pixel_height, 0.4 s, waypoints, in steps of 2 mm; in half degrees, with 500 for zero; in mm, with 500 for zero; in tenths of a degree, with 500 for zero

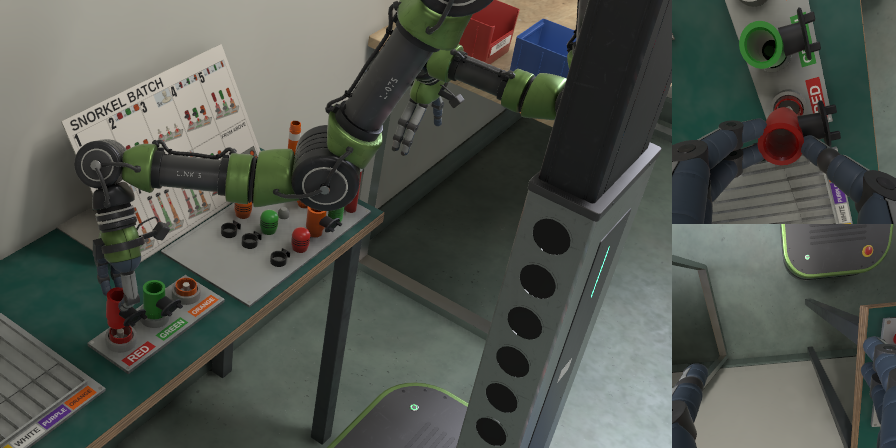R 295 1097 1736, 0 100 0, -60 0 -80, 126, tips 0 -75 146, 12 74 147, -12 74 147. L -242 1107 1175, -5 100 5, 53 7 -85, 26, tips 0 21 144, 12 -22 146, -12 -22 146. Base. Camera 1984, 6 62 79, 99 -10 0

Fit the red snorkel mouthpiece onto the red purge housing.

R419132443500500500500i500500500m500500500 L119296437500500497485t500473488i500527489m500527489 B500500500
